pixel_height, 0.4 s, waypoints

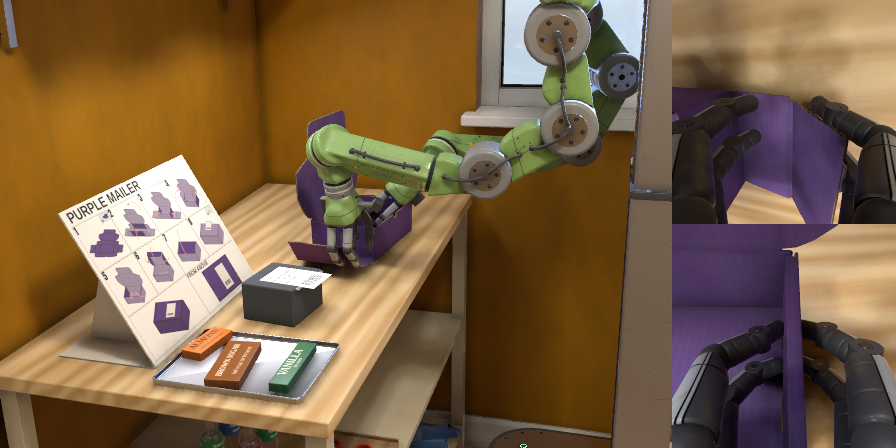R 71 627 1992, -64 71 30, 40 -3 92, 4, tips 18 -5 144, 18 15 144, -18 13 144, -18 -7 141. L 18 608 1679, 17 96 21, -43 27 -86, 44, tips 18 30 147, 18 -30 146, -18 -30 146, -18 30 146. Base. Camera 656, -1 31 95, 100 4 0

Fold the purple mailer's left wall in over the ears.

R373217024501500503496t500511495i500486494m500485493r500506497 L366227099504571508499t500500500i500500500m500500501r500500500 B500500500
